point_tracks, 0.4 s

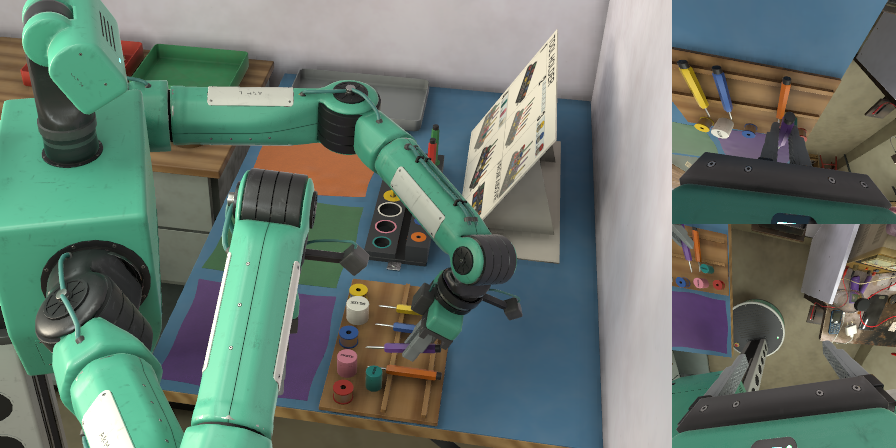R -80 146 1169, -8 80 59, 16 60 -78, 110. L 118 189 1525, -43 67 61, -19 59 -79, 14. Base. Camera 1158, 0 -80 -60
0: (271.4, 268.5, 1.098)
1: (261.7, 310.4, 1.220)
2: (273.9, 387.3, 1.118)
10: (451.1, 297.7, 1.453)
11: (410.2, 354.0, 1.512)
12: (413.1, 338.6, 1.539)
base: (0.000, 0.000, 0.000)

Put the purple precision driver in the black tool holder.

0: (271.3, 268.4, 1.098)
1: (261.6, 310.5, 1.220)
2: (273.8, 387.3, 1.118)
10: (433.4, 243.3, 1.516)
11: (414.7, 305.9, 1.578)
12: (417.0, 294.0, 1.602)
